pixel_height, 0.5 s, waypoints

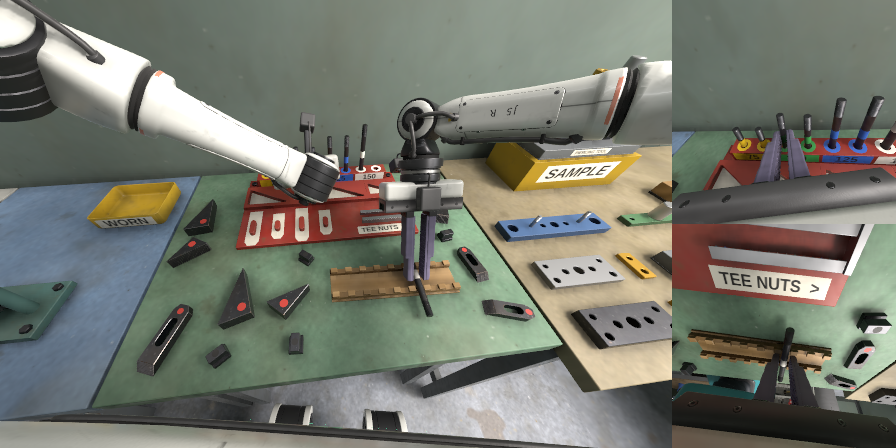R 149 368 212, 5 82 -57, 100 0 7, 18. L -97 327 495, -25 47 84, 96 0 28, 11. Base. Head 3 48. Camera 393, 0 74 67, 100 0 0

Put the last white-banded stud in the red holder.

R415271024500500500482 L298166063500500500510 E499500
